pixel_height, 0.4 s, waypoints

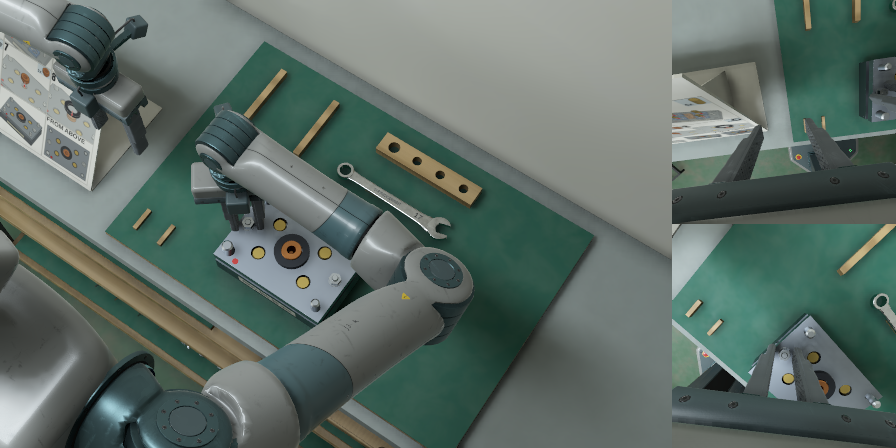R -179 1576 701, 0 100 0, 100 0 5, 28. L -368 1484 810, -1 100 0, 82 0 -57, 68. Base. Camera 1658, -2 92 40, 100 3 0

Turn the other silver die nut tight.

R246220082501376500500 L119131174500500500500 B500500500
